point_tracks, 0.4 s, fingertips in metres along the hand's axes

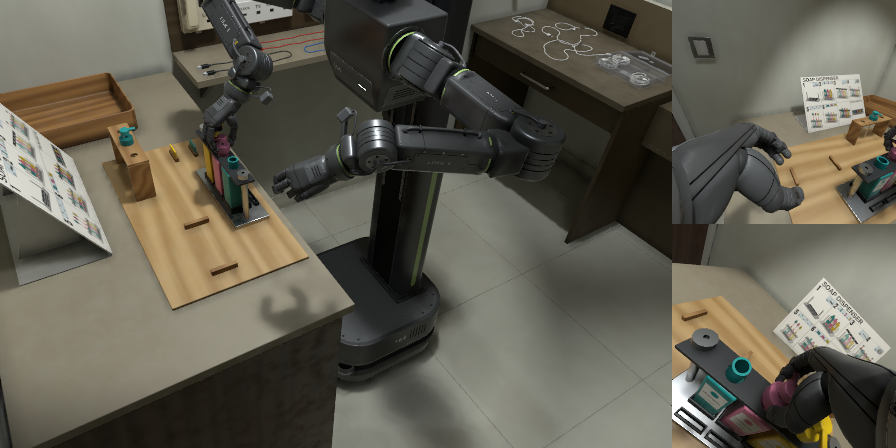R -268 -188 1301, -4 75 66, -85 33 -42, 25, tips 12 20 104, 20 58 105, 5 58 105, -8 34 52, -18 33 47. L -85 -80 1047, -37 18 91, 85 -32 41, 36, tips 12 -15 104, 20 -63 106, 5 -63 106, -9 -34 56, -18 -33 50. Base. Camera 1698, 4 -75 -66
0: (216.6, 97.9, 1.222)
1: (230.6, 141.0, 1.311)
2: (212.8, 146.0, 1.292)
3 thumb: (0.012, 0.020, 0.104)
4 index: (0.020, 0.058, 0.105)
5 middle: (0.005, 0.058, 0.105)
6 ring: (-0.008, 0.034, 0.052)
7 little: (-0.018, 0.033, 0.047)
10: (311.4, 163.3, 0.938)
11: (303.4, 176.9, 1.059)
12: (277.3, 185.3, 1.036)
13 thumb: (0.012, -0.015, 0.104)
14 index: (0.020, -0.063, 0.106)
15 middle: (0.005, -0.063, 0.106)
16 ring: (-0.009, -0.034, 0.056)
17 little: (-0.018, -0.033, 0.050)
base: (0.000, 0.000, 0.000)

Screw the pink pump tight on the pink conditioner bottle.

0: (216.3, 97.7, 1.221)
1: (227.5, 144.4, 1.299)
2: (214.9, 141.9, 1.304)
3 thumb: (0.014, 0.027, 0.103)
4 index: (0.019, 0.054, 0.104)
5 middle: (0.005, 0.054, 0.104)
6 ring: (-0.008, 0.034, 0.049)
7 little: (-0.018, 0.034, 0.044)
10: (311.5, 163.6, 0.938)
11: (303.5, 177.1, 1.058)
12: (277.4, 185.6, 1.036)
13 thumb: (0.013, -0.014, 0.105)
15 middle: (0.005, -0.064, 0.105)
